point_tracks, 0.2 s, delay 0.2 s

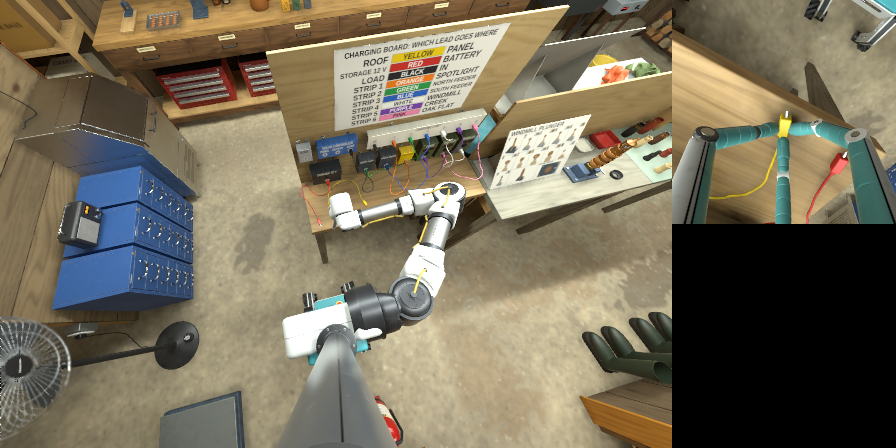R 5 -23 1119, -5 17 98, -98 19 -8, 10, tips 0 -13 199, 10 7 198, -9 4 198. Base. Camera 1046, 0 -37 -93
0: (337.4, 213.3, 1.000)
1: (338.9, 217.8, 1.120)
2: (333.0, 219.0, 1.117)
3: (0.000, -0.013, 0.199)
4: (0.010, 0.007, 0.198)
5: (-0.009, 0.004, 0.198)
base: (0.000, 0.000, 0.000)

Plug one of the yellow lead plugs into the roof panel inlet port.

0: (334.9, 216.5, 0.998)
1: (336.5, 221.0, 1.117)
2: (331.0, 222.1, 1.114)
3: (0.000, -0.012, 0.198)
4: (0.010, 0.006, 0.198)
5: (-0.008, 0.004, 0.198)
